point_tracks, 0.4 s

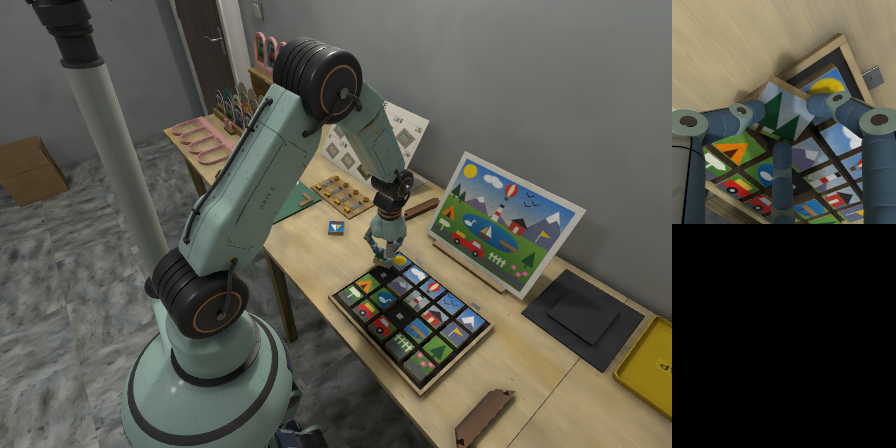R 139 82 976, 4 72 69, 89 28 -35, 43, tips 0 -26 145, 28 13 146, -28 14 147. Base. Camera 805, -4 -73 -69
0: (387.6, 220.9, 0.894)
1: (374.4, 248.7, 0.987)
2: (395.6, 255.7, 0.965)
3: (0.000, -0.026, 0.145)
4: (0.028, 0.013, 0.146)
5: (-0.028, 0.014, 0.147)
base: (0.000, 0.000, 0.000)

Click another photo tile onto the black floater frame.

0: (387.1, 231.4, 0.879)
1: (378.1, 257.4, 0.975)
2: (390.9, 267.3, 0.947)
3: (0.000, -0.021, 0.143)
4: (0.016, 0.009, 0.142)
5: (-0.015, 0.009, 0.143)
